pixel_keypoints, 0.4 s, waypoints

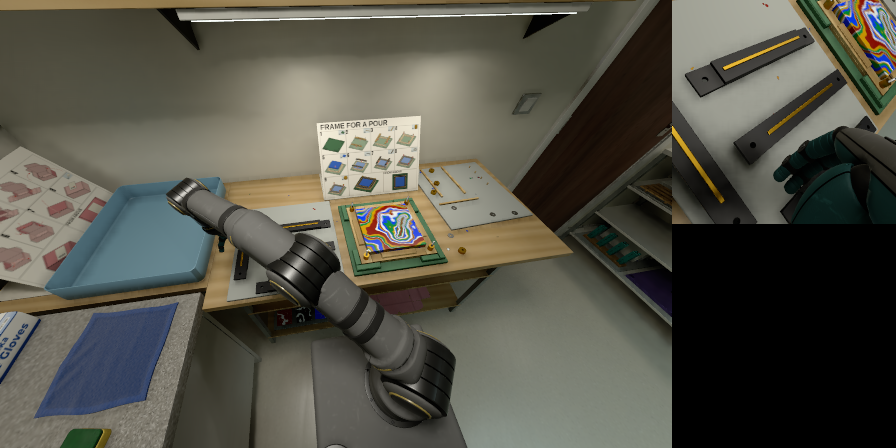R -287 71 639, -38 70 61, 87 5 49, 49, tips 12 5 105, 18 67 106, 3 67 106. Base. Head -9 49. Camera 653, 0 -66 -75

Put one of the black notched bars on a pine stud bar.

R426451587420508573436495580t501502500i500500500m500500500 B500501500 E500499
